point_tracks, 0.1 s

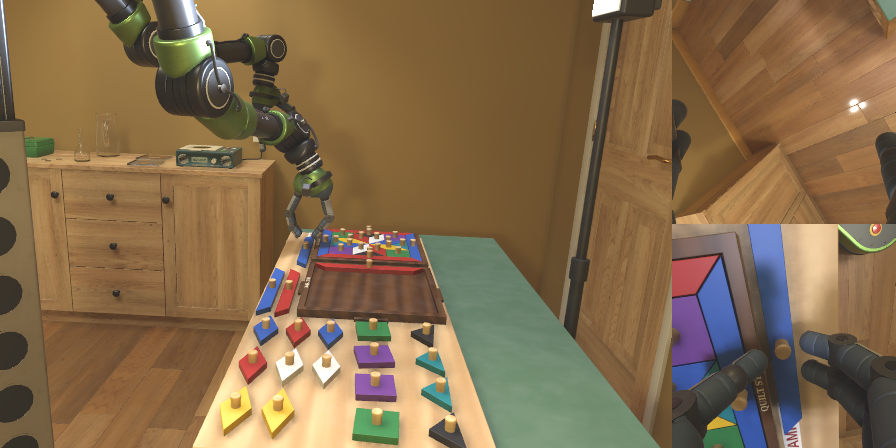R -68 17 1345, -14 95 26, -99 -16 4, 23, tips 0 -21 146, 12 19 147, -12 19 147. L -160 -261 1646, 30 78 56, -63 60 -49, 126, tips 0 75 145, 12 -74 147, -12 -74 147. Base. Camera 427, 4 -97 -25
0: (312.6, 180.5, 1.313)
1: (314.8, 231.7, 1.344)
2: (296.9, 228.8, 1.346)
3: (0.000, -0.021, 0.146)
4: (0.012, 0.019, 0.147)
5: (-0.012, 0.019, 0.147)
10: (264.0, 94.5, 1.579)
11: (261.8, 145.6, 1.610)
12: (296.4, 119.1, 1.682)
13: (0.000, 0.075, 0.145)
14: (0.012, -0.074, 0.147)
15: (-0.012, -0.074, 0.147)
base: (0.000, 0.000, 0.000)

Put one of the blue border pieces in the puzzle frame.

0: (312.5, 189.0, 1.318)
1: (312.5, 239.5, 1.349)
2: (299.0, 237.3, 1.350)
3: (0.000, -0.015, 0.146)
4: (0.012, 0.015, 0.146)
5: (-0.012, 0.013, 0.147)
